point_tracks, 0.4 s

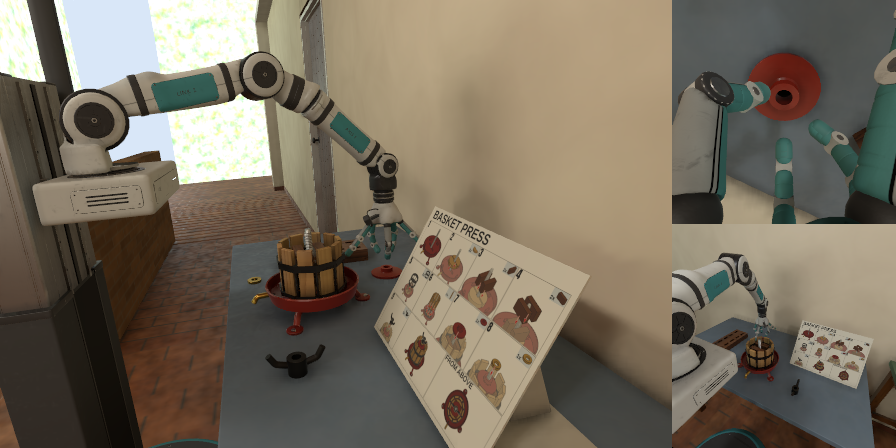R 147 79 1216, 7 97 25, -4 -25 97, 50, tips 0 -33 147, 113 -37 129, 19 27 147, -19 27 146, -113 -37 129. Base. Camera 470, -7 -96 -26
0: (383.2, 210.2, 1.186)
1: (386.6, 253.7, 1.182)
2: (383.0, 246.2, 1.250)
3: (0.000, -0.033, 0.147)
4: (0.113, -0.037, 0.129)
5: (0.019, 0.027, 0.147)
6: (-0.019, 0.027, 0.146)
7: (-0.113, -0.037, 0.129)
base: (0.000, 0.000, 0.000)

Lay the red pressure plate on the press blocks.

0: (383.1, 211.6, 1.187)
1: (386.8, 255.0, 1.184)
2: (383.2, 247.4, 1.252)
4: (0.112, -0.037, 0.129)
